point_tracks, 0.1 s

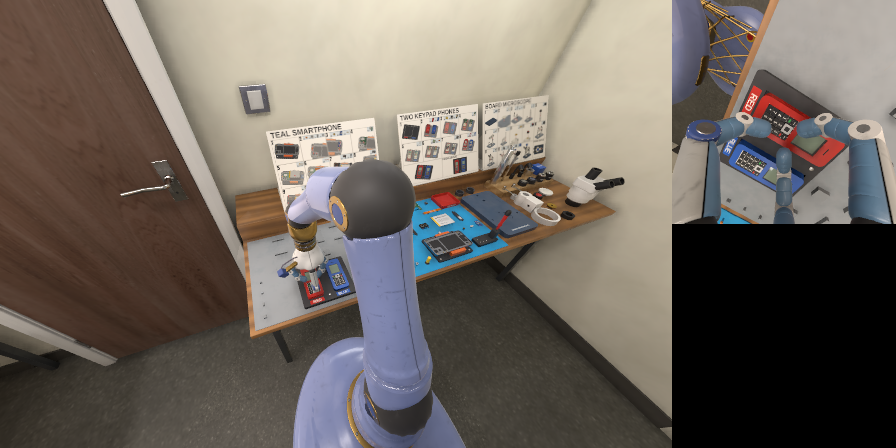R -73 181 700, 6 82 56, -34 -52 79, 32, tips 0 -24 133, 20 12 132, -21 12 132. Base. Camera 648, 0 -72 -69
0: (306.4, 252.0, 0.632)
1: (313.7, 287.0, 0.680)
2: (309.5, 275.0, 0.720)
3: (0.000, -0.024, 0.133)
4: (0.020, 0.012, 0.132)
5: (-0.021, 0.012, 0.132)
base: (0.000, 0.000, 0.000)

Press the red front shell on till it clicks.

0: (306.6, 253.9, 0.638)
1: (313.9, 288.4, 0.685)
2: (309.7, 276.5, 0.726)
3: (0.000, -0.024, 0.132)
